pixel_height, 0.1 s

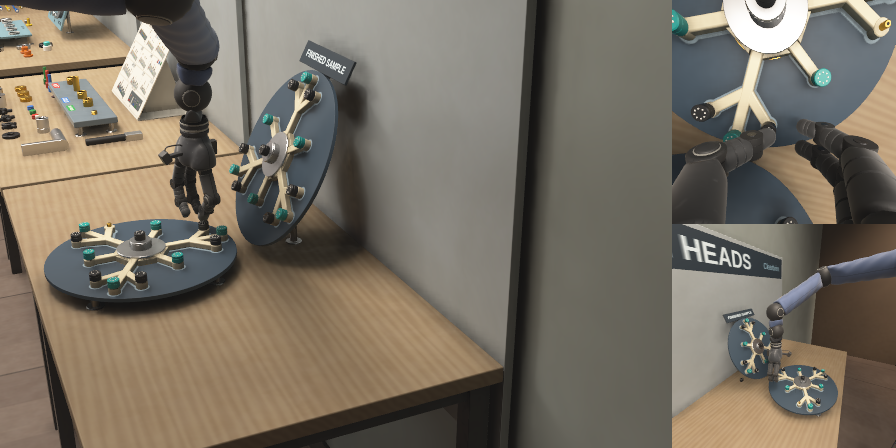R -311 737 1846, -5 100 6, -62 -8 78, 25, tips 0 -22 173, 15 26 178, -15 26 178. Base. Camera 822, -1 39 92, 100 2 0

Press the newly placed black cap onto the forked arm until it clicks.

R195211080502500502510t500489507i500500500m500500500 B500500500
